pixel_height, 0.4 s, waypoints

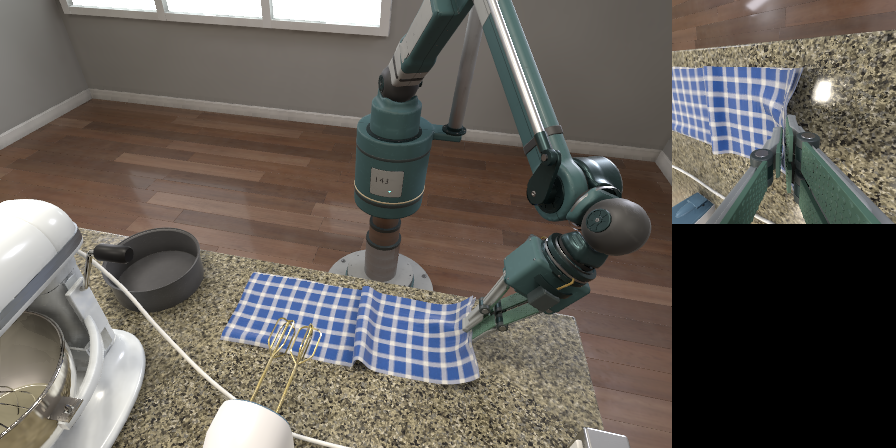R 271 650 494, -46 88 10, 86 47 -19, 3. Camera 723, 0 63 77, 100 0 0

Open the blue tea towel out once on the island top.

R487337036501500503503
